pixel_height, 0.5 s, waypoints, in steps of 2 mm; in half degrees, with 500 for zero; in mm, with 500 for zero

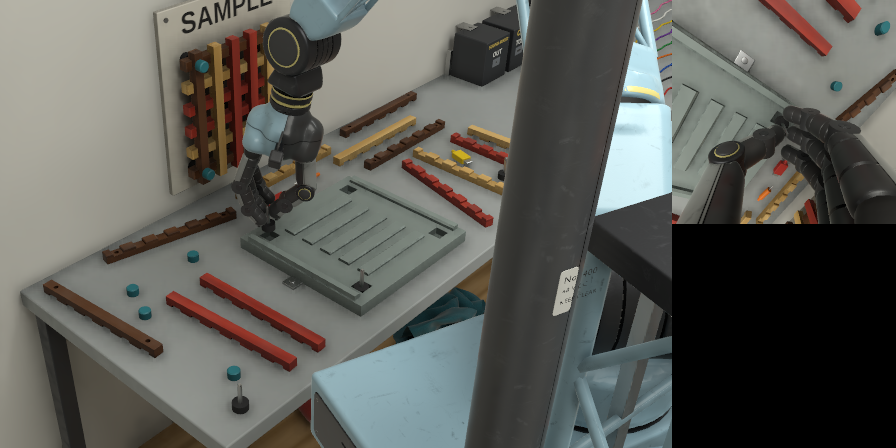R -83 758 1175, -18 98 3, -97 -18 15, 0, tips 0 -11 176, 30 7 177, 0 13 179, -30 7 177. Camera 1676, 1 56 83, 100 -2 0

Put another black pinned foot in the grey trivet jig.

R271207456500500503499t500507497i500500500m500491497r500500500
